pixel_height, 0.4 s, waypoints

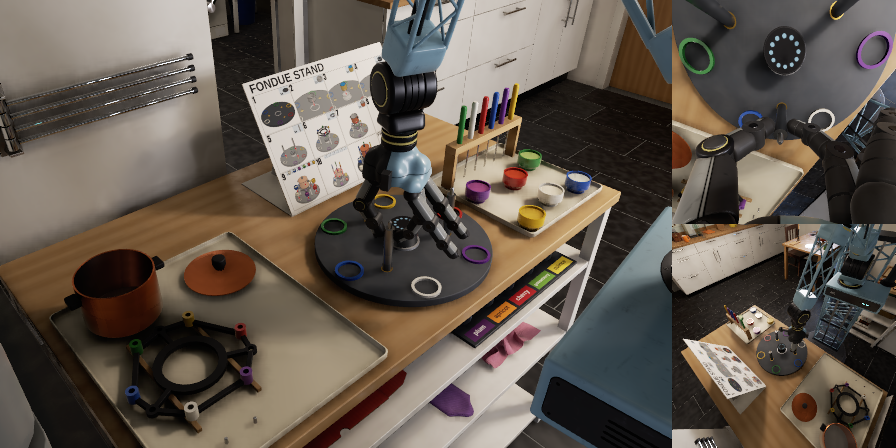R 106 619 869, 0 100 0, 92 0 -39, 15, tips 0 -25 175, 30 122 160, 0 13 178, -30 120 161. Camera 727, 0 57 82, 100 0 0

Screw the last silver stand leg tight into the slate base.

R391229107500549500485t500526488i500489508m500461477r500491507
